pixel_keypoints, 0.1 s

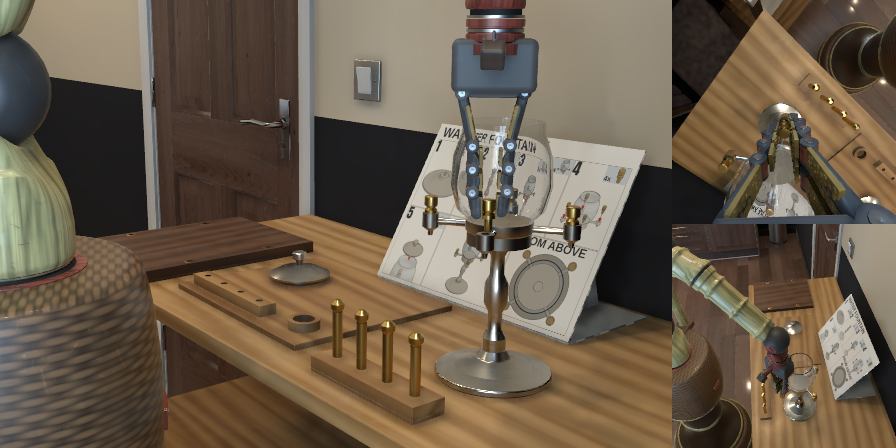R 175 -29 994, 0 97 23, -99 -3 15, 14. Camera 446, 0 -97 -23

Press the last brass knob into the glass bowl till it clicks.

R653299499658458500640457498
